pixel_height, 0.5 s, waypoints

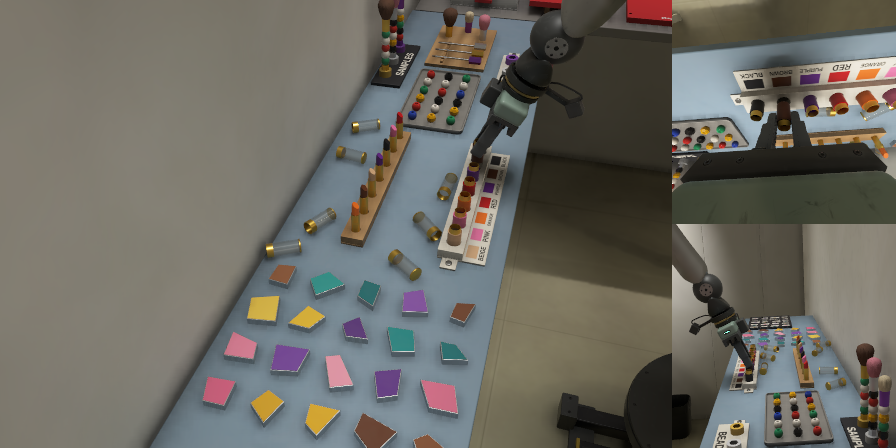R 225 630 950, -39 91 13, -31 0 -95, 20. Base. Camera 689, -2 64 77, 100 3 0

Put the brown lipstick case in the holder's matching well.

R479147053500500500480 B500500500
